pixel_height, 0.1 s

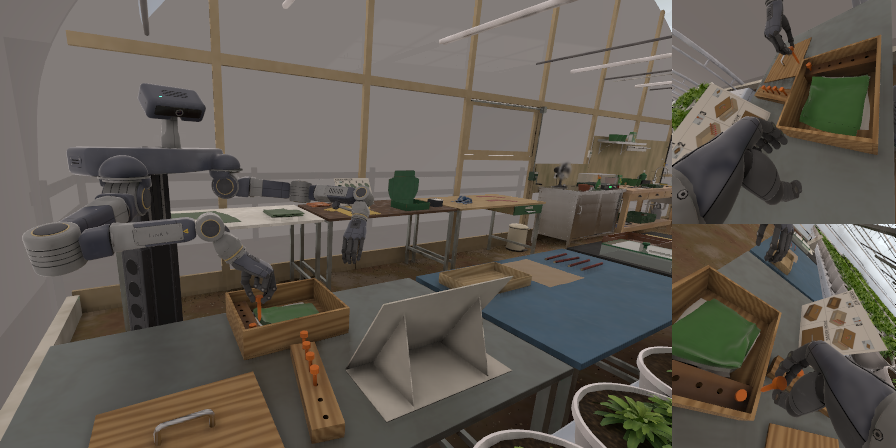R -199 409 842, 0 100 0, 96 0 29, 13, tips 15 32 124, 24 62 125, 5 58 126, -10 43 56, -22 42 51. L 62 390 1152, -1 100 0, 30 0 95, 58, tips 15 -10 124, 21 -83 125, 4 -84 125, -13 -84 122, -28 -85 109. Base. Camera 589, 1 23 97, 100 -3 0

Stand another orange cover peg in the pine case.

R250291179500488500487t501513496i499493498m500494497r500500500l501499501 L348256199500500500501t500500500i500500500m500500500r500500501l500500500
